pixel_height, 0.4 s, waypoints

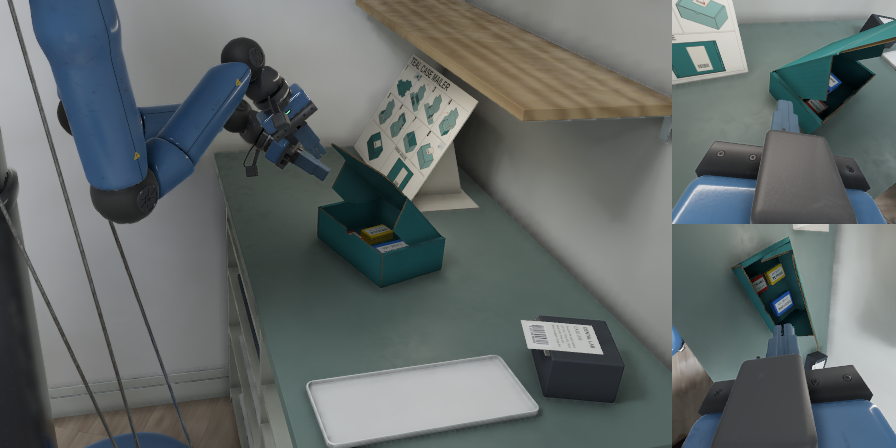R -12 493 1275, 59 78 22, 74 -63 24, 2. L 1 615 1454, 86 47 -21, -23 0 -97, 0. Base. Camera 735, 2 45 89, 100 -5 0

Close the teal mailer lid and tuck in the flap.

R328149240506489485498 L350155141525519512540 B500500500
